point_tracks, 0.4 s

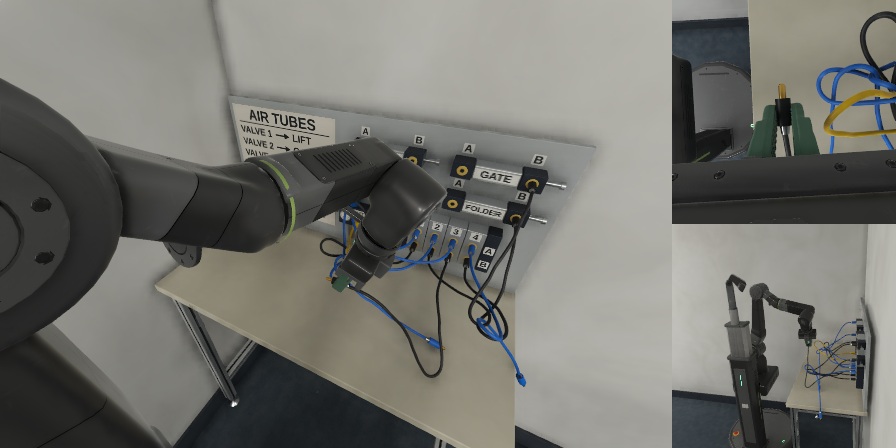R 11 105 532, -38 62 69, 41 -55 73, 13. Base. Head -63 37. Camera 1417, 0 -80 -60
0: (371.3, 242.4, 0.450)
1: (337.4, 286.1, 0.520)
2: (344.5, 273.5, 0.544)
base: (0.000, 0.000, 0.000)
head: (-1.101, 0.648)

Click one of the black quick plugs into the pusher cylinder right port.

0: (399.0, 194.1, 0.411)
1: (364.8, 237.4, 0.503)
2: (373.1, 232.7, 0.513)
head: (-1.098, 0.648)
